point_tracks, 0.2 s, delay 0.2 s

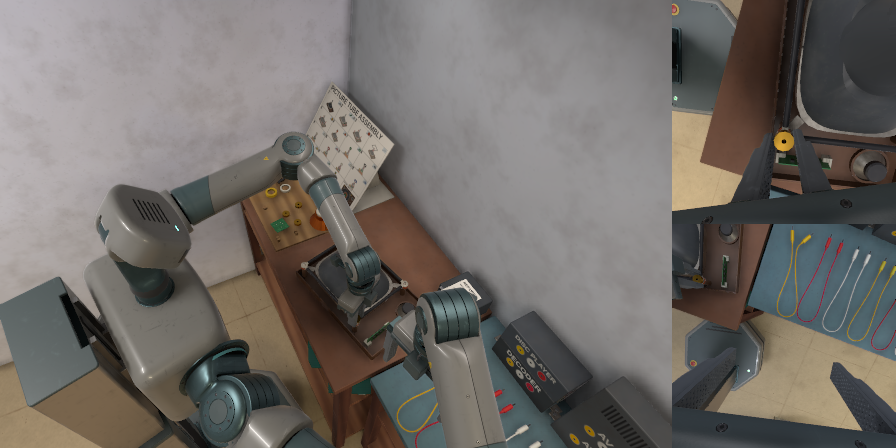R 147 294 759, -2 65 76, 63 60 -50, 128. L 57 263 1161, -2 65 76, 58 -61 54, 26. Base. Camera 1144, 2 -65 -76
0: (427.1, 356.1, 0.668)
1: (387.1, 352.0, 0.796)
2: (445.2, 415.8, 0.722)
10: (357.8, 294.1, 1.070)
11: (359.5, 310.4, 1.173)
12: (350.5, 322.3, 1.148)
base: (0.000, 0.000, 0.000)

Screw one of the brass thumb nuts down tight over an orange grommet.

0: (427.1, 356.0, 0.668)
1: (387.1, 352.0, 0.796)
2: (445.3, 415.7, 0.722)
10: (357.6, 294.2, 1.071)
11: (353.1, 306.9, 1.181)
12: (356.9, 326.2, 1.142)
